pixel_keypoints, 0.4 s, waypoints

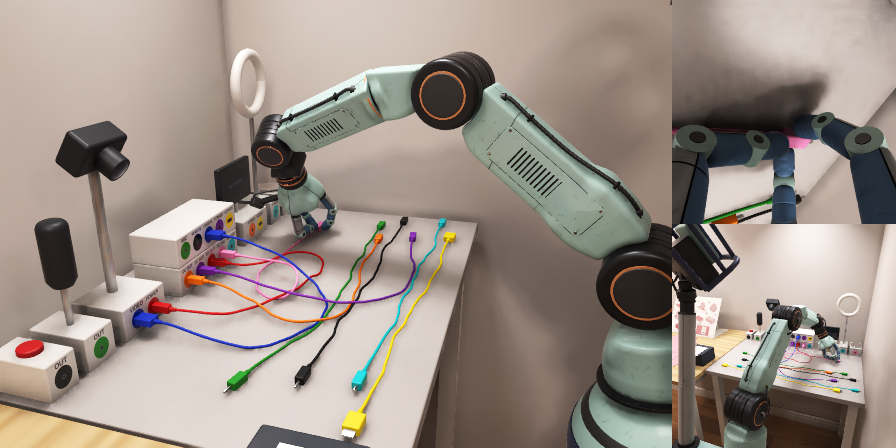R -42 6 1247, 27 62 74, 39 -77 50, 10, tips 0 -5 132, 15 8 146, -15 9 146. Base. Camera 446, -2 -94 -35

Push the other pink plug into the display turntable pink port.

R462447500478508502481497498t500499500i477489487m522489487 B500500500
